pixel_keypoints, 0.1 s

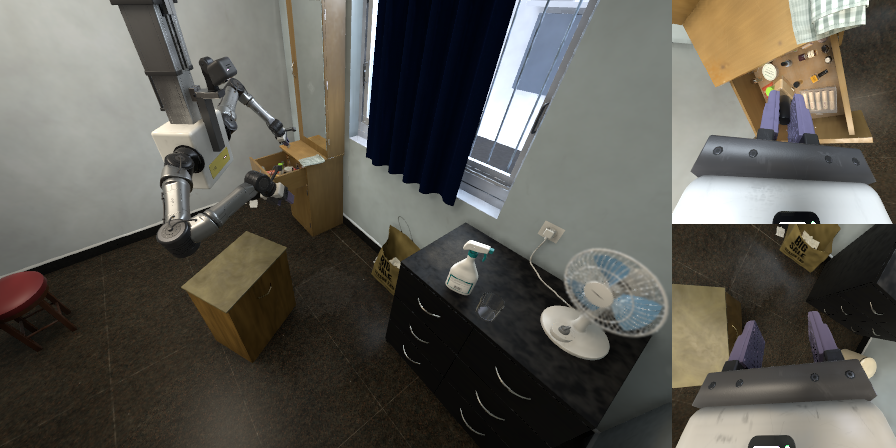R -217 -104 1176, 44 32 84, 89 -7 -44, 55. L -365 -599 2025, 24 37 90, 4 92 -39, 14. Base. Camera 1790, -1 -76 -65

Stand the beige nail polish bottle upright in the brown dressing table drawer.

R430444500 L443361500450378502450377498 B493507500
